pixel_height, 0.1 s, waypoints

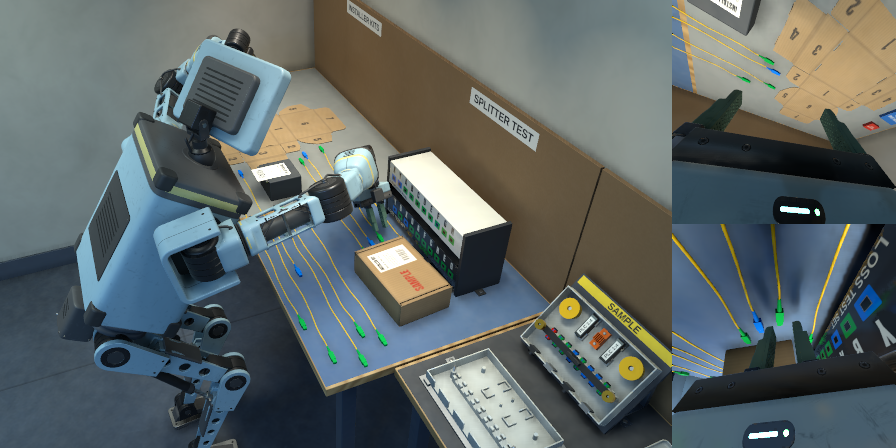R 133 1105 1443, 27 87 -42, 85 -1 53, 25. L -239 874 1848, 30 92 25, -65 0 76, 110. Base. Camera 1149, 0 61 80, 100 0 0

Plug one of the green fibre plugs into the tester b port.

R378228034500499500500 L262094276500501501500 B500500500
